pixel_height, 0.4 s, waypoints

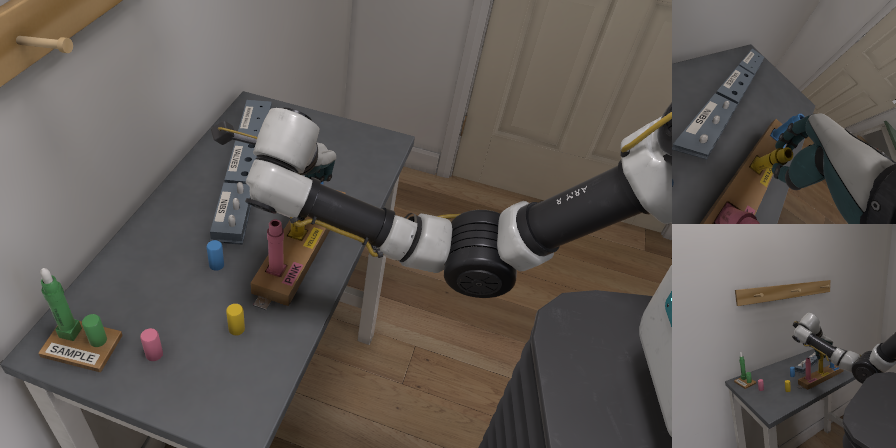R -27 711 774, 0 100 0, 25 0 97, 19, tips 14 30 124, 24 64 125, 6 64 125, -10 43 56, -22 42 51. Base. Camera 833, 4 71 71, 100 -5 0

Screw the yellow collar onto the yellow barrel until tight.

R297194122500502500502t500498500i500502500m500502500r500500500l500500500 B500500500
